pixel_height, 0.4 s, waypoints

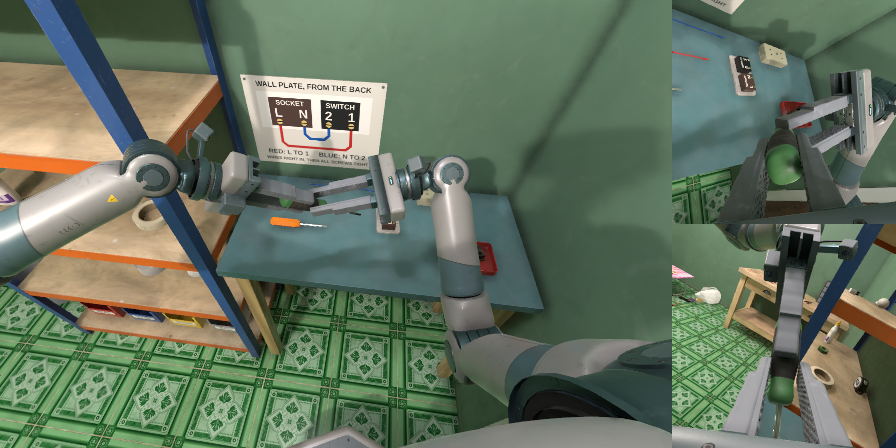R -40 441 435, -97 21 -7, -13 -30 95, 29. L -67 433 427, 78 56 28, 61 -78 -15, 29. Base. Head -17 49. Camera 723, 0 76 65, 100 0 0

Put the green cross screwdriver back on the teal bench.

R315201281500500500471 L301201290501500500531 B500500500
